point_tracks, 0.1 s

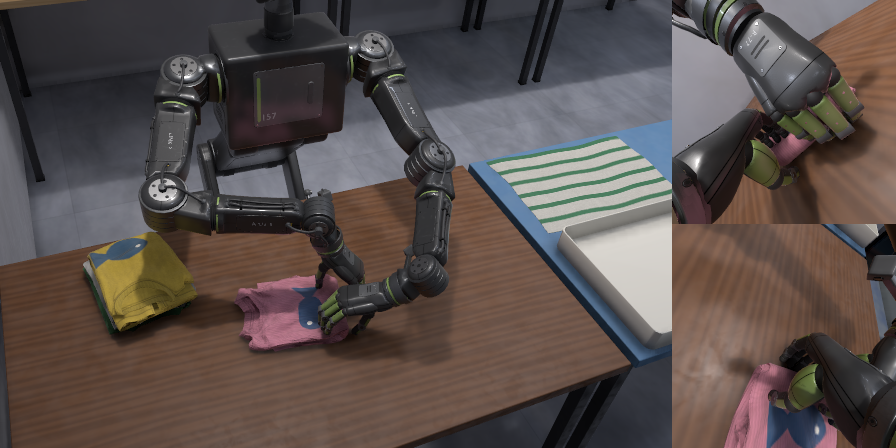R -5 138 1497, -35 67 65, 94 28 22, 47, tips 15 16 125, 21 78 125, 4 78 125, -13 76 121, -27 78 110. L 12 208 1422, -34 76 55, 94 30 17, 48, tips 15 -15 124, 21 -78 125, 4 -79 125, -13 -77 122, -27 -78 110. Base. Camera 1138, 6 -73 -68
0: (353.1, 250.6, 1.419)
1: (318.1, 282.4, 1.490)
2: (347.1, 290.5, 1.504)
3: (0.015, 0.016, 0.125)
4: (0.021, 0.078, 0.125)
5: (0.004, 0.078, 0.125)
6: (-0.013, 0.076, 0.121)
7: (-0.027, 0.078, 0.110)
10: (361.7, 282.3, 1.356)
11: (356.1, 328.4, 1.428)
12: (325.0, 319.4, 1.416)
13: (0.015, -0.015, 0.124)
14: (0.021, -0.078, 0.125)
15: (0.004, -0.079, 0.125)
16: (-0.013, -0.077, 0.122)
17: (-0.027, -0.078, 0.110)
base: (0.000, 0.000, 0.000)

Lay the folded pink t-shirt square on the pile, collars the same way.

0: (353.0, 251.1, 1.420)
1: (318.4, 283.0, 1.490)
2: (344.7, 290.7, 1.504)
3: (0.015, 0.020, 0.125)
4: (0.021, 0.076, 0.125)
5: (0.004, 0.076, 0.125)
6: (-0.013, 0.072, 0.121)
7: (-0.027, 0.074, 0.110)
10: (361.4, 283.1, 1.358)
11: (351.8, 328.2, 1.428)
12: (326.7, 320.5, 1.418)
13: (0.015, -0.024, 0.123)
14: (0.021, -0.074, 0.125)
15: (0.004, -0.076, 0.125)
16: (-0.013, -0.074, 0.122)
17: (-0.027, -0.076, 0.110)
